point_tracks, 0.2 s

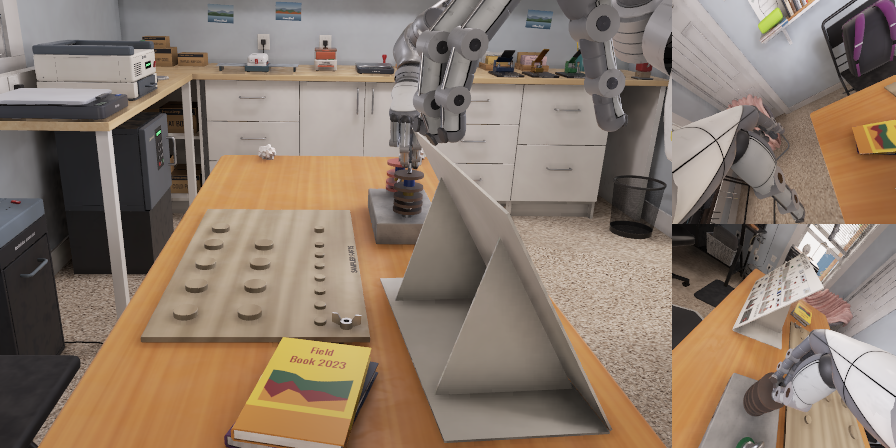R 147 -126 1211, -2 94 34, -22 33 -92, 9, tips 16 36 135, 26 60 136, 6 61 135, -11 45 64. L 118 -71 391, -1 94 34, 96 -8 27, 104, tips 9 10 133, 25 -112 135, 6 -113 135, -11 -113 131. Base. Camera 453, 2 -94 -34
0: (413.9, 96.6, 1.170)
1: (410.8, 156.8, 1.224)
2: (409.1, 160.2, 1.198)
3: (0.016, 0.036, 0.135)
4: (0.026, 0.060, 0.136)
5: (0.006, 0.061, 0.135)
6: (-0.011, 0.045, 0.064)
10: (546.9, -100.7, 0.351)
11: (604.2, 108.3, 0.408)
12: (432.4, 115.0, 0.375)
13: (0.009, 0.010, 0.133)
14: (0.025, -0.112, 0.135)
15: (0.006, -0.113, 0.135)
16: (-0.011, -0.113, 0.131)
base: (0.000, 0.000, 0.000)

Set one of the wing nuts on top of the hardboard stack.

0: (413.9, 98.7, 1.171)
1: (410.6, 159.2, 1.222)
2: (409.4, 161.6, 1.203)
3: (0.014, 0.045, 0.132)
4: (0.025, 0.055, 0.134)
5: (0.006, 0.059, 0.134)
6: (-0.011, 0.046, 0.063)
10: (546.6, -100.6, 0.351)
11: (604.0, 108.3, 0.408)
12: (432.2, 115.0, 0.375)
